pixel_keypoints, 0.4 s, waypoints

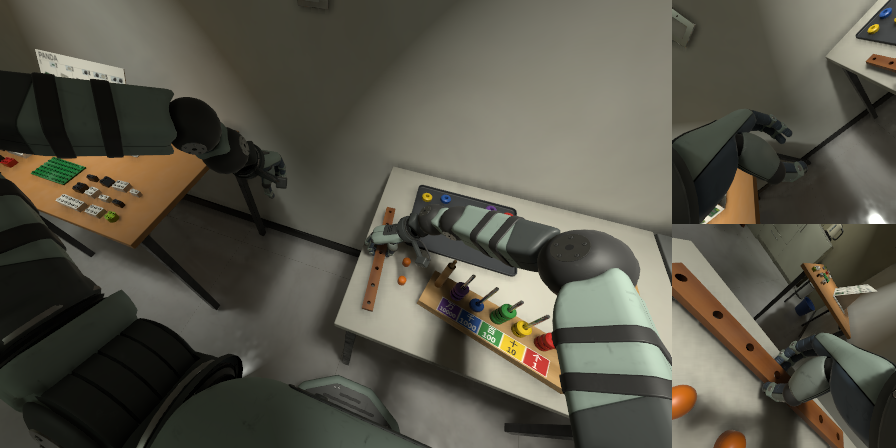R 123 78 763, 0 58 81, -95 -25 17, 25, tips 13 19 104, 20 56 106, 5 56 105, -9 34 55. L -137 -86 617, 0 57 82, -22 80 -56, 38, tips 13 -14 104, 20 -64 106, 5 -65 105, -8 -34 55. Base. Head 21 54. Camera 692, 0 -58 -82

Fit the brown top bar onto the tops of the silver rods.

R568484378564529396553525393t501519495i499490497m499493497r500500496 L427377499433458496443426502t500500500m500500500r500501499 B500500500 E499500
